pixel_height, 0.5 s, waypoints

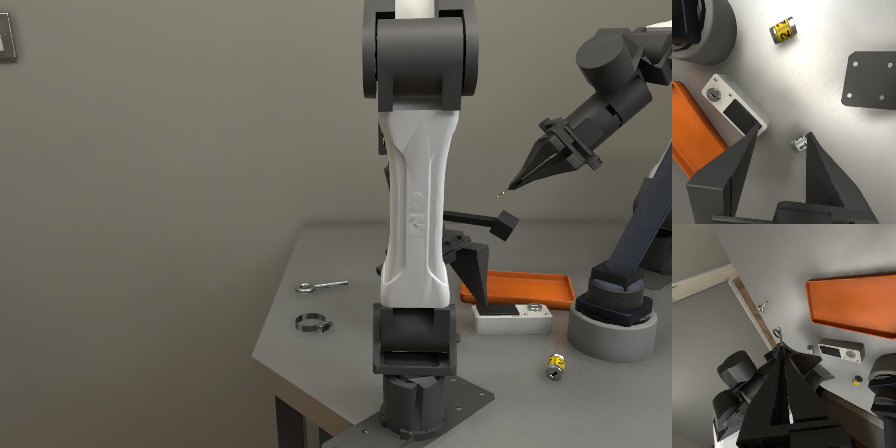R 256 223 867, -75 66 -4, 65 72 -24, 4. L 152 345 710, 25 97 -5, -83 18 -53, 62. Camera 392, -1 31 95, 100 3 0

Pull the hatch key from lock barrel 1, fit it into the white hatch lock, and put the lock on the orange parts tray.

R516182169500500500496 L474297054481444483499
